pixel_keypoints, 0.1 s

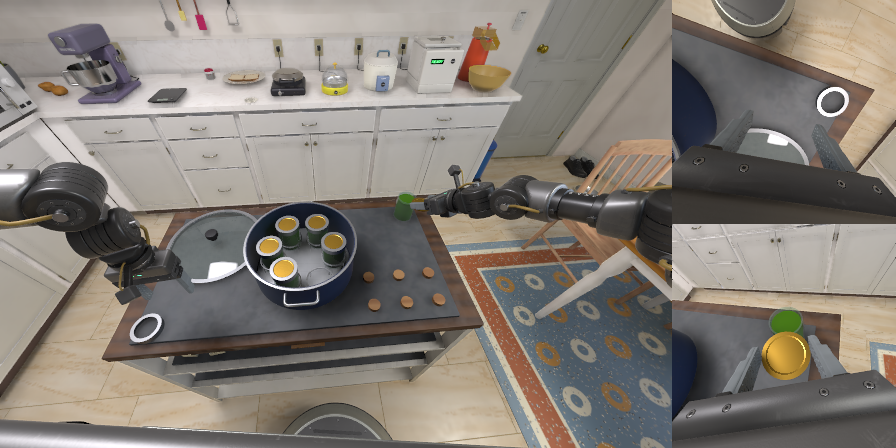R 284 -72 798, -35 -6 93, 89 -34 31, 66. L -390 155 569, 1 68 74, -98 14 -12, 83. Camera 684, 0 -68 -73

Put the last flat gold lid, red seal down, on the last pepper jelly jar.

R615463506577470507595459503 L290571522298622508345601528
